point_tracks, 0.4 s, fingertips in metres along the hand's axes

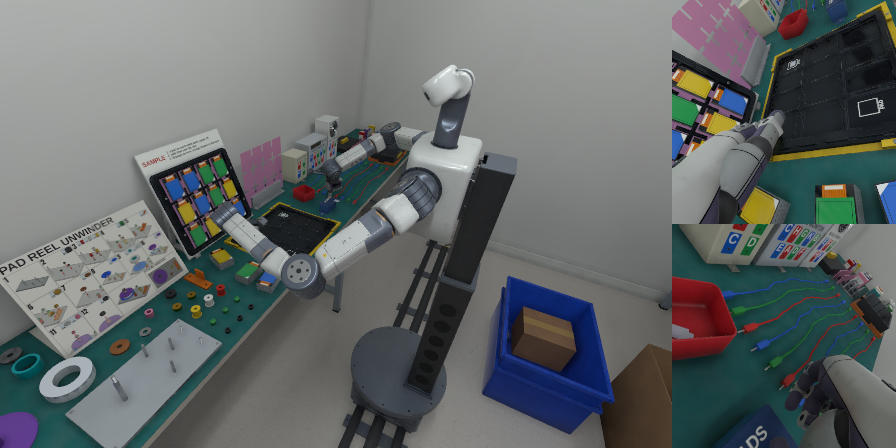R -27 -145 1635, -2 82 58, 9 -58 81, 15, tips 17 26 106, 17 68 108, 6 43 74, -10 40 66, -22 39 59. L -326 83 1145, -6 83 56, 6 56 -83, 28, tips 55 -104 74, 27 -141 100, 4 -154 102, -18 -145 97, -39 -122 86. Base. Camera 854, 6 -83 -55
0: (329.7, 172.9, 1.565)
1: (329.2, 196.1, 1.621)
2: (329.9, 192.7, 1.649)
3 thumb: (0.017, 0.026, 0.106)
4 index: (0.017, 0.068, 0.108)
5 middle: (0.006, 0.043, 0.074)
6 ring: (-0.010, 0.040, 0.066)
7 little: (-0.022, 0.039, 0.059)
10: (239.7, 218.0, 1.078)
11: (241.9, 250.6, 1.125)
12: (244.4, 242.1, 1.165)
13 thumb: (0.055, -0.104, 0.074)
14 index: (0.027, -0.141, 0.100)
15 middle: (0.004, -0.154, 0.102)
16 ring: (-0.018, -0.145, 0.097)
17 little: (-0.039, -0.122, 0.086)
base: (0.000, 0.000, 0.000)

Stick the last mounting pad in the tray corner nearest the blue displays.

0: (335.6, 174.7, 1.555)
1: (333.3, 197.9, 1.610)
2: (335.9, 194.7, 1.637)
3 thumb: (0.017, 0.025, 0.106)
4 index: (0.018, 0.068, 0.107)
5 middle: (0.007, 0.044, 0.075)
6 ring: (-0.010, 0.040, 0.065)
7 little: (-0.021, 0.039, 0.059)
10: (239.7, 218.0, 1.078)
11: (241.9, 250.6, 1.125)
12: (244.4, 242.2, 1.165)
14 index: (0.027, -0.144, 0.097)
16 ring: (-0.018, -0.145, 0.098)
17 little: (-0.040, -0.124, 0.084)
